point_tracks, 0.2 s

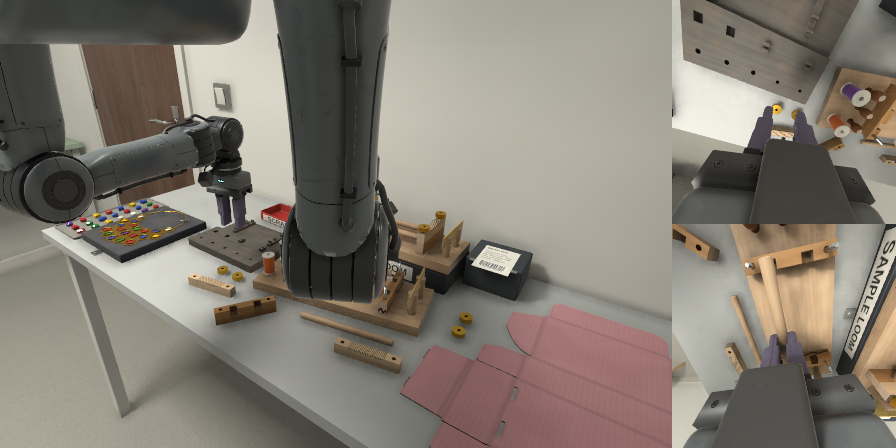R 22 73 787, -1 91 42, 42 -38 82, 13. L -246 -8 917, -1 91 42, 90 18 -39, 32. Base. Camera 503, 1 -91 -42
0: (346.9, 204.2, 0.736)
1: (342.6, 262.0, 0.773)
2: (348.9, 254.9, 0.800)
10: (226.6, 171.5, 0.867)
11: (241.0, 221.8, 0.907)
12: (223.7, 217.9, 0.927)
base: (0.000, 0.000, 0.000)

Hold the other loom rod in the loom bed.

0: (346.8, 204.0, 0.736)
1: (343.8, 260.5, 0.778)
2: (347.7, 256.1, 0.795)
10: (226.5, 171.5, 0.867)
11: (240.9, 221.7, 0.907)
12: (223.7, 217.9, 0.927)
